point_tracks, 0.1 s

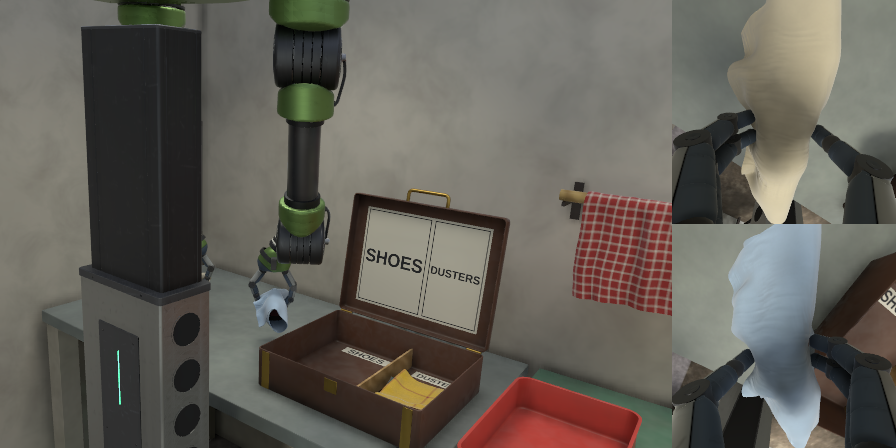R -173 211 1610, -5 97 23, 100 4 6, 58, tips 0 -40 145, 12 35 146, -12 35 146. L -441 176 1790, -5 97 23, 100 4 5, 58, tips 0 38 145, 12 -39 147, -12 -36 146. Base. Camera 1532, 5 -97 -23
0: (273.6, 257.7, 1.583)
1: (258.1, 298.9, 1.608)
2: (286.4, 299.8, 1.613)
3: (0.000, -0.040, 0.145)
4: (0.012, 0.035, 0.146)
5: (-0.012, 0.035, 0.146)
10: (191.1, 242.7, 1.762)
11: (204.2, 280.8, 1.792)
12: (178.5, 280.0, 1.788)
13: (0.000, 0.038, 0.145)
14: (0.012, -0.039, 0.147)
15: (-0.012, -0.036, 0.146)
base: (0.000, 0.000, 0.000)

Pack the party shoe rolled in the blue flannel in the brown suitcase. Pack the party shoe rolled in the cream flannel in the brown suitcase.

0: (281.5, 258.4, 1.576)
1: (269.1, 299.3, 1.606)
2: (291.8, 301.1, 1.600)
3: (0.000, -0.027, 0.143)
4: (0.012, 0.025, 0.145)
5: (-0.012, 0.024, 0.144)
10: (196.7, 241.7, 1.758)
11: (207.0, 280.3, 1.783)
12: (186.8, 278.7, 1.788)
13: (0.000, 0.025, 0.144)
14: (0.012, -0.028, 0.145)
15: (-0.012, -0.025, 0.145)
